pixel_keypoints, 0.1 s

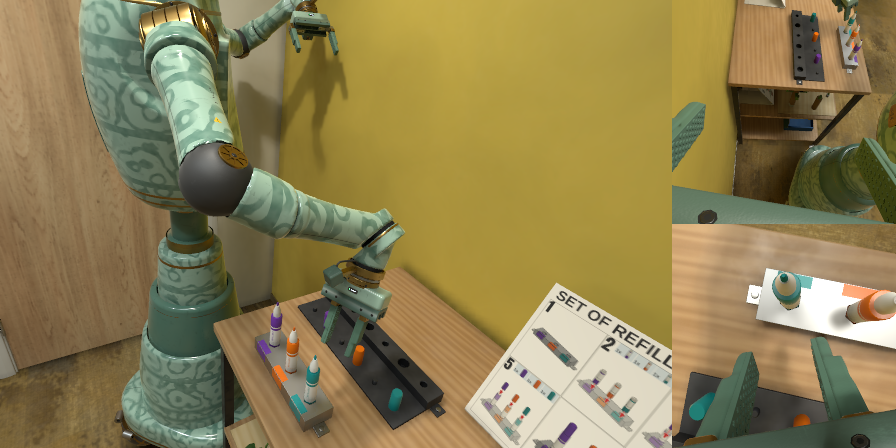R 5 213 681, -32 93 15, -83 -36 42, 40. L -56 -526 1136, 25 92 -29, -91 12 -40, 110. Base. Camera 636, 12 -88 -46

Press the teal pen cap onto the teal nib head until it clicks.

R528593527531696516499684491 B500500500
